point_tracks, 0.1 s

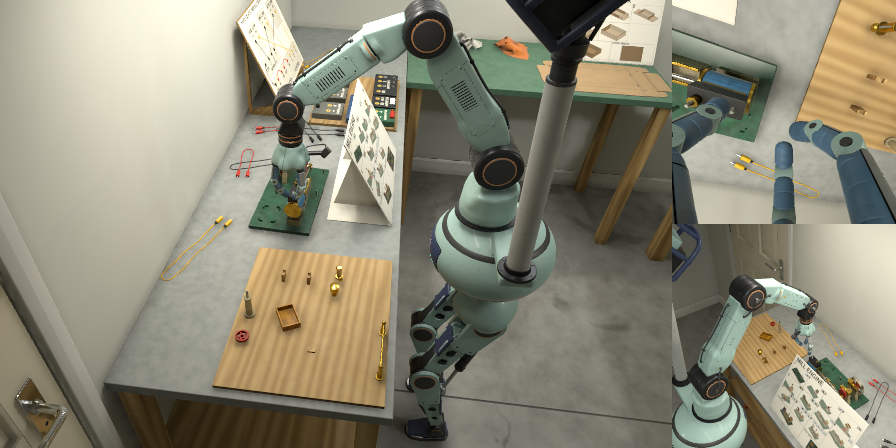R -117 -85 1365, -4 78 62, -35 57 -74, 44, tips 0 -62 147, 12 7 147, -11 6 147. Base. Camera 1853, 3 -76 -65
0: (289.8, 151.4, 1.291)
1: (295.4, 184.6, 1.389)
2: (285.3, 197.4, 1.342)
3: (0.000, -0.062, 0.147)
4: (0.012, 0.007, 0.147)
5: (-0.011, 0.006, 0.147)
base: (0.000, 0.000, 0.000)

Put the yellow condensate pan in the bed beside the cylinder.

0: (287.0, 168.4, 1.251)
1: (294.9, 201.9, 1.347)
2: (280.9, 214.5, 1.304)
